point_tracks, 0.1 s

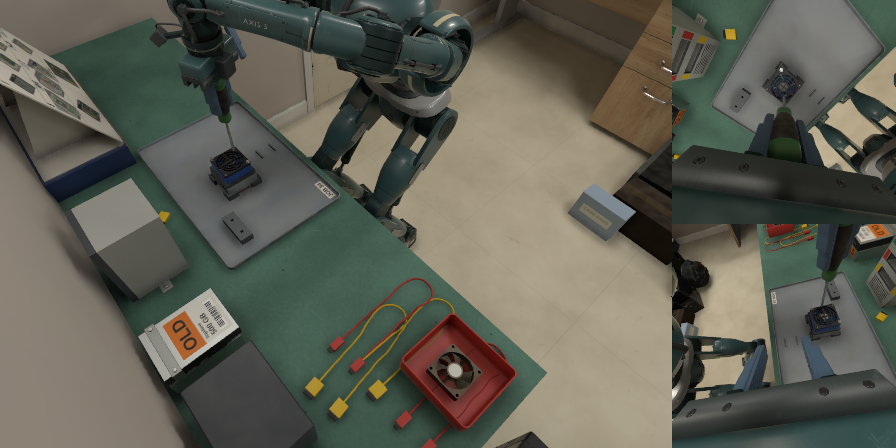R -238 -373 936, 46 85 26, -76 53 -37, 48. L -229 -241 832, 0 57 82, 41 -75 52, 29. Base. Camera 778, -1 -58 -82
0: (199.9, 4.4, 0.905)
1: (242.0, 51.2, 0.949)
2: (215.9, 62.8, 0.924)
10: (205.0, 47.3, 0.733)
11: (227.0, 95.3, 0.844)
12: (213.3, 109.9, 0.819)
base: (0.000, 0.000, 0.000)

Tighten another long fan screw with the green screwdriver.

0: (199.9, 4.2, 0.905)
1: (242.0, 51.0, 0.949)
2: (215.9, 62.7, 0.923)
10: (198.3, 45.9, 0.734)
11: (214.8, 98.1, 0.838)
12: (213.8, 104.7, 0.826)
